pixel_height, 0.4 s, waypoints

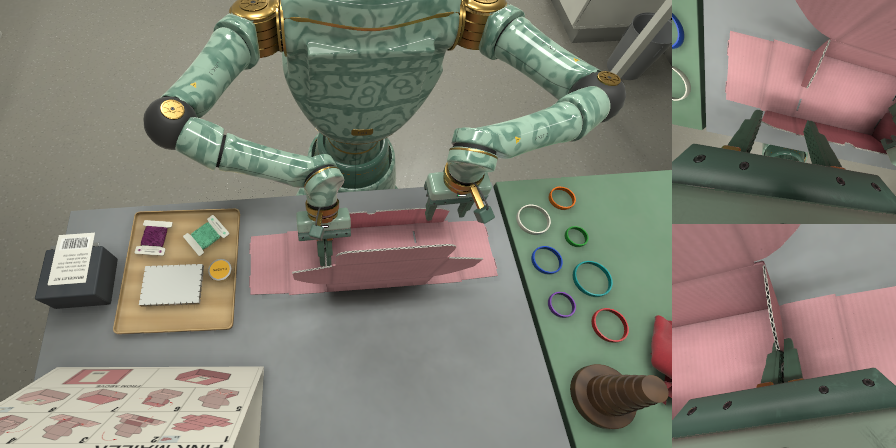R -10 886 352, 4 87 -49, -99 -2 -12, 3. L 240 772 415, 2 100 -2, -99 2 -10, 59. Base. Camera 911, 1 89 45, 100 -2 0

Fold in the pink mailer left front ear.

R324260019499499502497 L428245095492502498477 B500500500
